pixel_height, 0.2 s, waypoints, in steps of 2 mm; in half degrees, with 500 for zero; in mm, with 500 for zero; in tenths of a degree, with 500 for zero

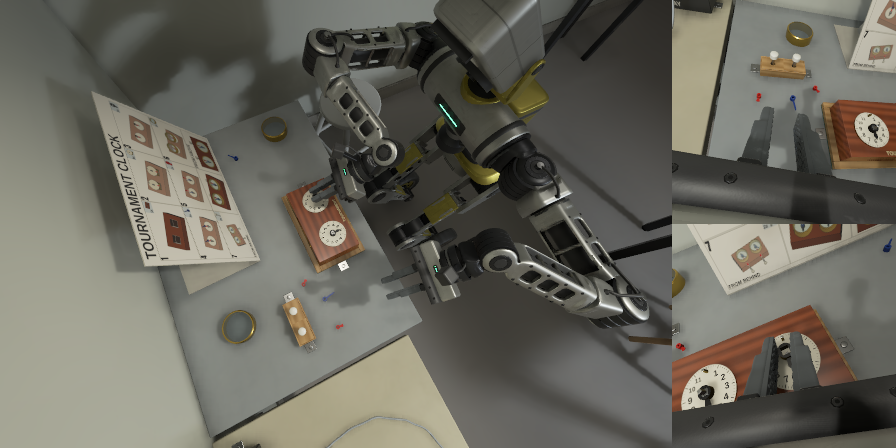R -37 687 324, -78 59 -20, -25 0 97, 14. L 125 623 84, -78 58 -23, -28 0 96, 22. Base. Camera 1578, 2 94 34, 100 -2 0

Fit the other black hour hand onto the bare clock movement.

R315195441501499500495 L390286478 B500500500
